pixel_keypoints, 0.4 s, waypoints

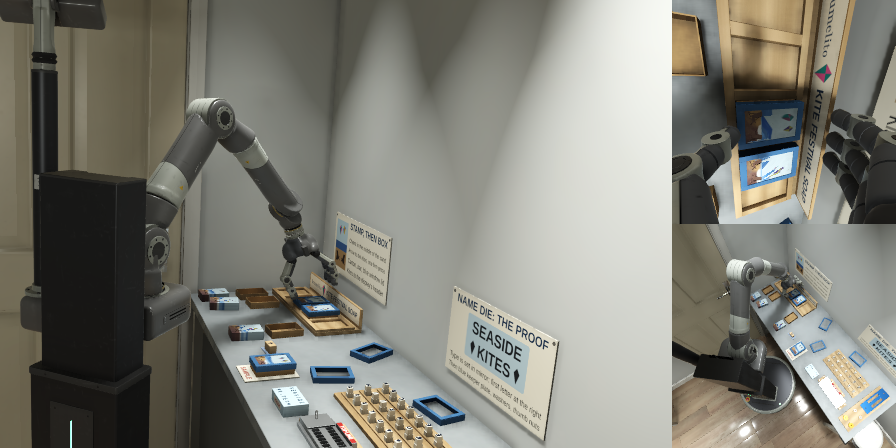R -76 193 2034, 28 91 32, 87 -38 31, 107, tips 0 -67 176, 30 64 178, 0 64 178, -30 64 178. Base. Camera 658, 7 -98 -18

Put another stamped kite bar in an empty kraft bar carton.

R458539472450602469480579482t500505500i500495500m500496500r500496500 B500500500
